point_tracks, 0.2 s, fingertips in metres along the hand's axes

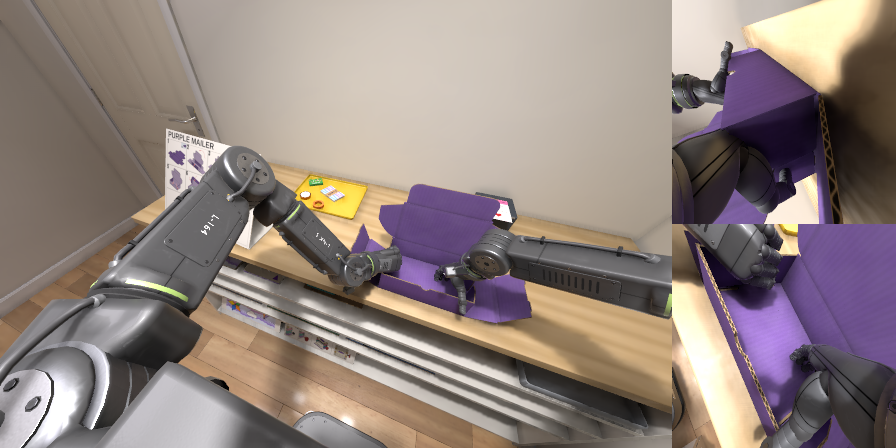R 293 184 581, 3 93 36, -4 -35 93, 81, tips 14 -23 96, 18 102 96, 5 103 95, -10 100 96, -24 97 79. L 157 89 665, 23 -28 93, -97 -18 19, 0, tips 13 -31 91, 16 -42 92, 5 -38 52, -8 -36 47, -18 -35 43. Base. Camera 566, 0 -72 -70
0: (455.3, 252.8, 0.539)
1: (458.6, 307.5, 0.534)
2: (438.8, 282.2, 0.628)
3 thumb: (0.014, -0.023, 0.096)
4 index: (0.018, 0.102, 0.096)
5 middle: (0.005, 0.103, 0.095)
6 ring: (-0.010, 0.100, 0.096)
7 little: (-0.024, 0.097, 0.079)
10: (387.3, 272.6, 0.553)
11: (384.5, 252.3, 0.666)
12: (391.4, 253.7, 0.663)
13 thumb: (0.013, -0.031, 0.091)
14 index: (0.016, -0.042, 0.092)
15 middle: (0.005, -0.038, 0.052)
16 ring: (-0.008, -0.036, 0.047)
17 little: (-0.018, -0.035, 0.043)
base: (0.000, 0.000, 0.000)

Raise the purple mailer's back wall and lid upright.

0: (462.2, 244.3, 0.519)
1: (464.6, 301.2, 0.513)
2: (443.7, 276.1, 0.608)
3 thumb: (0.013, -0.028, 0.092)
4 index: (0.018, 0.107, 0.092)
5 middle: (0.004, 0.108, 0.094)
6 ring: (-0.010, 0.108, 0.090)
7 little: (-0.025, 0.103, 0.073)
10: (386.8, 273.9, 0.558)
11: (383.9, 253.3, 0.672)
12: (390.7, 254.7, 0.668)
13 thumb: (0.018, -0.051, 0.077)
14 index: (0.021, -0.024, 0.075)
